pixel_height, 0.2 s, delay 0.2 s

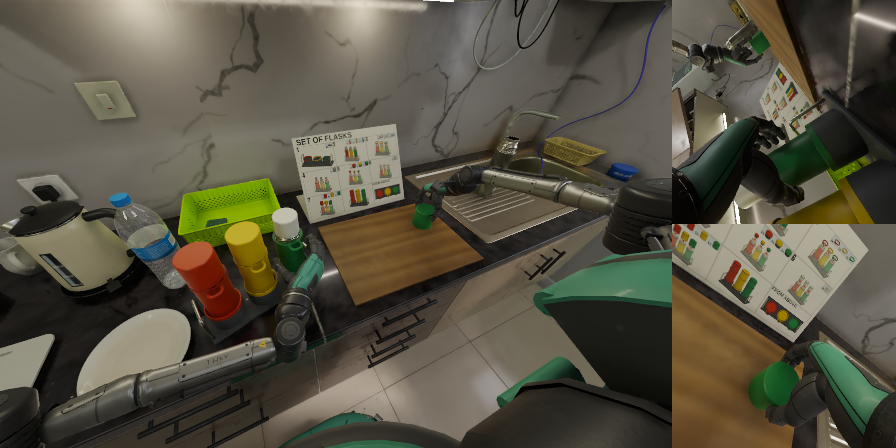R 320 481 608, 0 100 0, -31 0 95, 64, tips 15 8 125, 24 87 125, 6 87 125, -10 40 66, -22 39 60. L -99 435 369, -57 9 81, -82 0 -58, 76, tips 15 -1 124, 21 -92 125, 4 -92 125, -13 -92 122, -27 -93 108. Base. Head -23 40. Camera 550, 1 67 74, 100 -1 0

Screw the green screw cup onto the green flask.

R426209074500500500481t503543490i498479498m500481496r500500497l501500498 L290249116500500500499t500500500i500500500m500500500r500500500l500500500 B500500500
